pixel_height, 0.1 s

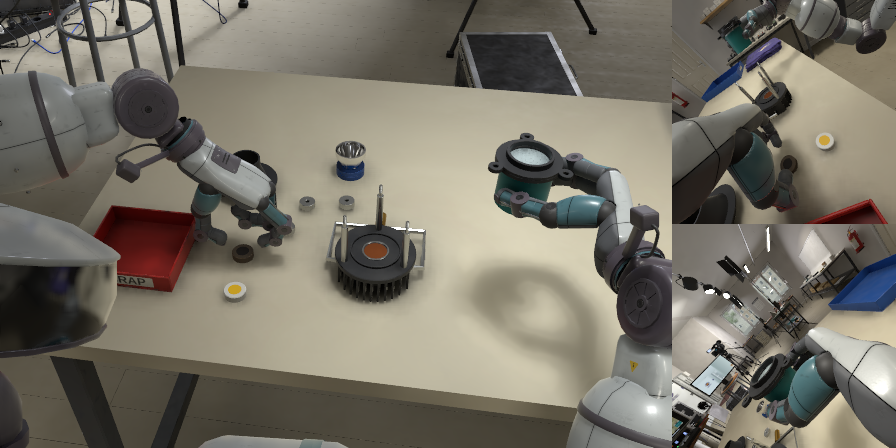R 242 561 708, -76 21 62, 63 0 77, 58, tips 25 18 153, 30 96 154, 5 96 154. L -137 721 771, 0 100 0, -100 0 8, 26, tips 24 -26 133, 25 -91 135, 9 -54 93. Base. Camera 746, 0 66 75, 100 0 0

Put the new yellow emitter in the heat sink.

R526184185500500500485t503543489i500475495m501486496 L238250037500500500498t500499500i500501500m499500500 B500500500
